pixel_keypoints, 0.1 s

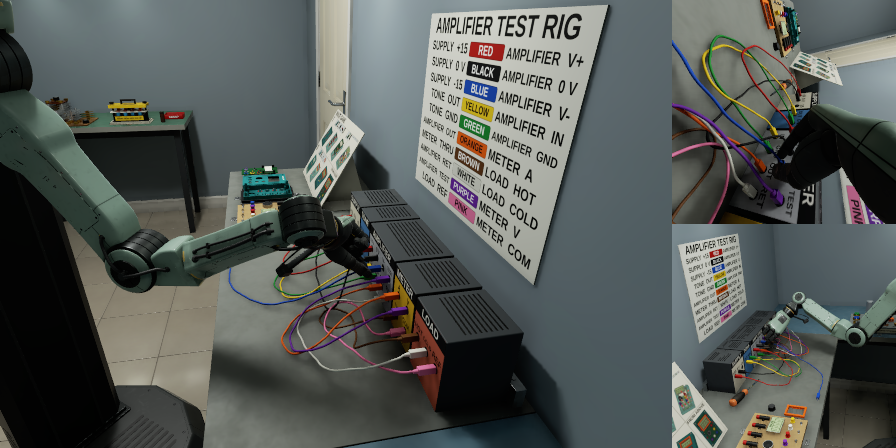R 60 94 895, 64 63 43, -13 -47 87, 1, tips 19 41 149, 22 70 150, 8 52 86, -13 48 77. Base. Camera 576, 1 -90 -44

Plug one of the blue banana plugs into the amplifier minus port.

R487514501524567502522561496t500505500i500495500m500500503r500500503 B500500500
